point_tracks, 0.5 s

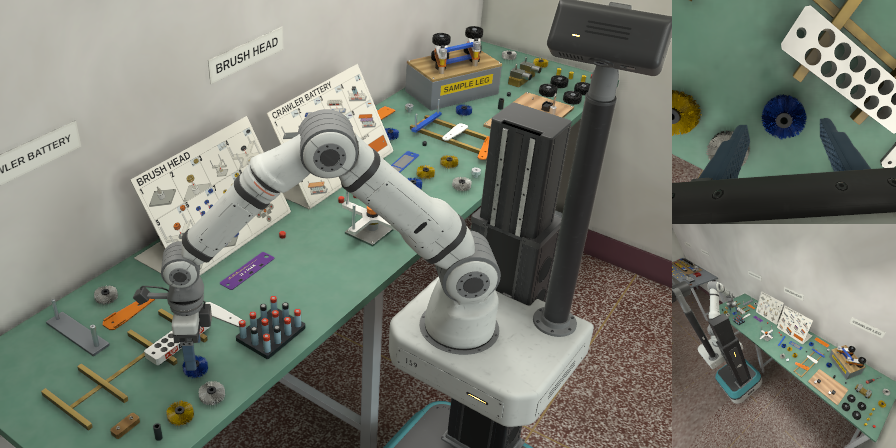R -293 259 1680, 0 82 58, -4 -58 82, 69. Base. Camera 1239, 0 -82 -58
0: (185.7, 305.2, 1.611)
1: (189.5, 365.3, 1.644)
2: (194.1, 334.7, 1.716)
base: (0.000, 0.000, 0.000)

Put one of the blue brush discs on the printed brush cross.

0: (187.4, 315.5, 1.626)
1: (191.1, 374.9, 1.659)
2: (195.6, 344.2, 1.732)
